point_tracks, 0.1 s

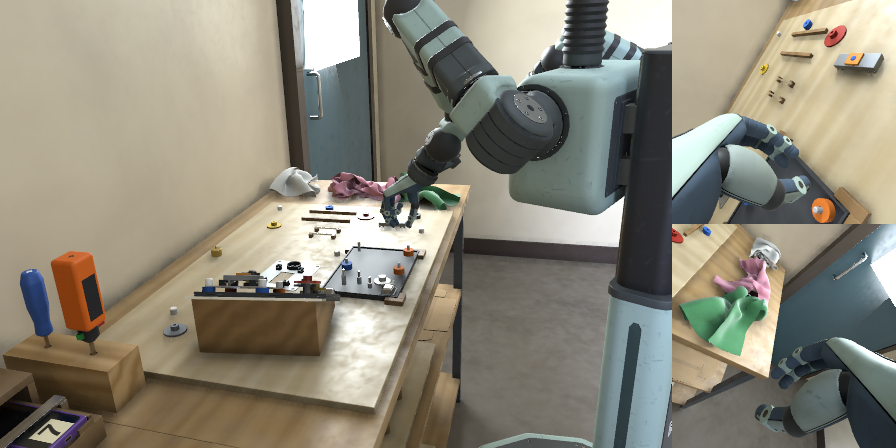R 467 -253 1540, 6 94 35, -74 -20 64, 27, tips 12 19 104, 20 60 106, 5 59 106, -8 34 55. L 142 -4 1265, 5 94 32, 87 11 -48, 19, tips 13 -24 104, 20 -56 106, 5 -55 105, -9 -34 55. Base. Camera 527, -6 -94 -35
0: (514.6, 80.8, 1.498)
1: (520.7, 128.0, 1.525)
2: (503.9, 126.4, 1.556)
3: (0.012, 0.019, 0.104)
4: (0.020, 0.060, 0.106)
5: (0.005, 0.059, 0.106)
6: (-0.008, 0.034, 0.055)
10: (399.6, 166.9, 1.226)
11: (409.1, 222.0, 1.255)
12: (392.3, 220.0, 1.274)
13: (0.013, -0.024, 0.104)
14: (0.020, -0.056, 0.106)
15: (0.005, -0.055, 0.105)
16: (-0.009, -0.034, 0.055)
base: (0.000, 0.000, 0.000)

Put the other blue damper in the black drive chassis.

0: (514.4, 80.7, 1.498)
1: (520.5, 128.0, 1.525)
2: (503.8, 126.4, 1.555)
10: (399.4, 167.0, 1.225)
11: (408.9, 222.1, 1.255)
12: (392.2, 220.1, 1.274)
13: (0.013, -0.023, 0.104)
14: (0.020, -0.055, 0.106)
base: (0.022, -0.048, -0.003)
